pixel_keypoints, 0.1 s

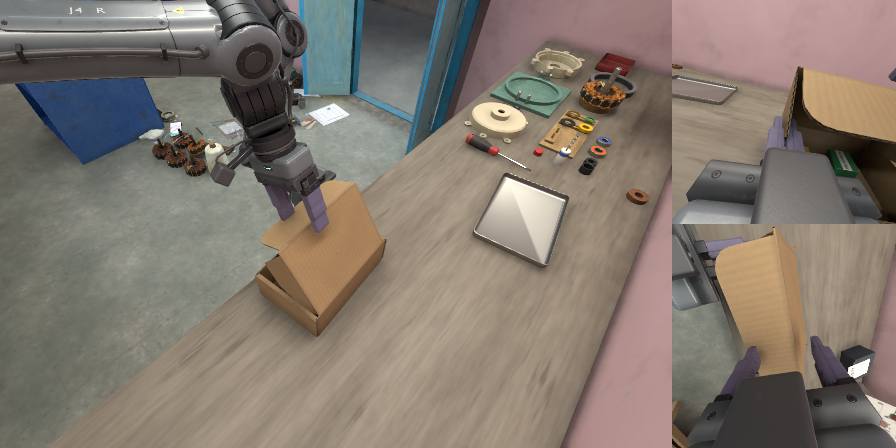R -57 -13 568, 25 77 59, 75 23 -62, 73. L 30 -28 692, 81 49 -33, -59 60 -55, 6. Base. Camera 1409, 2 -64 -77

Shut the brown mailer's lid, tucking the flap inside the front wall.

R441403521452487507479501534 L469439500508486492519470505 B500500500
